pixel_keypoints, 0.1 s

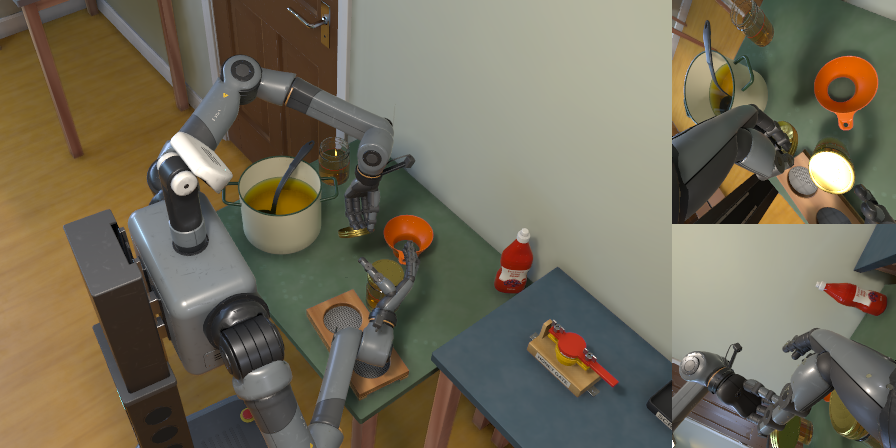R 118 72 1826, -36 -89 28, 92 -28 27, 96, tips 17 -13 122, 29 106 123, 6 107 124, -18 107 121. L 79 3 1902, 10 97 20, 43 13 -89, 0, tips 17 -39 123, 24 -58 124, 6 -51 124, -13 -52 121. Base. Camera 1644, 1 -66 -75

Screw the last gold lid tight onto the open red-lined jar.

R566613507525552501569530500t500500500i500501500m500500500r500501500 L529424489539498480535499480t502484494i499510497m500503499r500503499 B500500500
